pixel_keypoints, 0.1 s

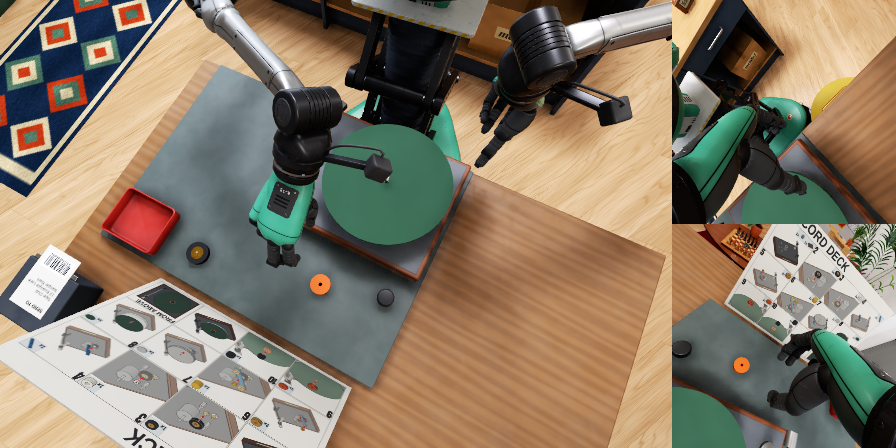R -56 22 604, 6 30 95, -47 85 -24, 46, tips 15 16 124, 24 77 125, 6 77 125, -10 40 66, -21 39 60. L 255 -127 620, -20 56 81, -61 57 -55, 83, tips 15 2 125, 23 -97 127, 5 -94 127, -11 -49 105, -20 -39 86. Base. Camera 1588, -6 -30 -95

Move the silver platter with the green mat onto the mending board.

R449482501475491501452549500t500500500i500500500m500500500r500500500l500500500 L703285500642406494670356505t500510497i498492498m499489498r499444517l492439518 B500500500
